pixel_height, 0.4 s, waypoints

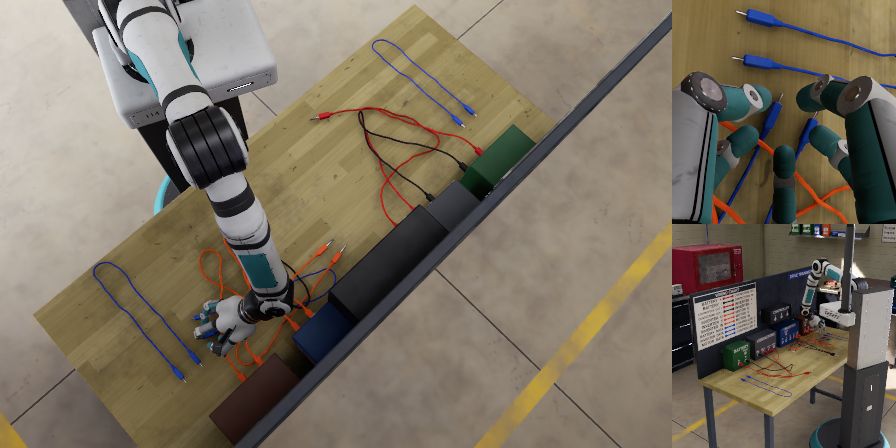R -241 1265 139, -64 74 -22, -9 21 97, 41, tips 0 -28 146, 27 -8 147, 16 23 146, -17 23 147, -27 -9 147. Base. Camera 1351, 4 95 31, 100 -4 0

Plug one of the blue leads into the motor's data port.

R208338061500512499499t500500501i500499500m500500500r500500500l500500500
